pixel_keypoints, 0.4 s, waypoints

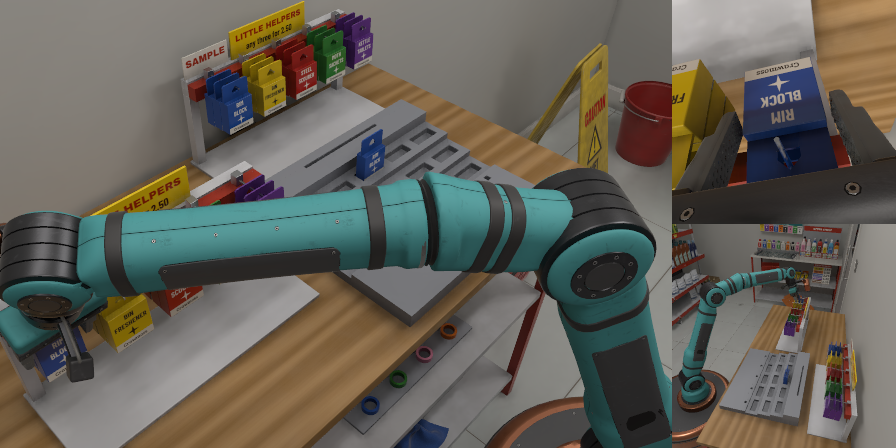R -348 145 835, -31 48 82, -69 48 -54, 69. Camera 854, 2 -74 -68

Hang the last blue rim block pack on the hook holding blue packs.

R228544392
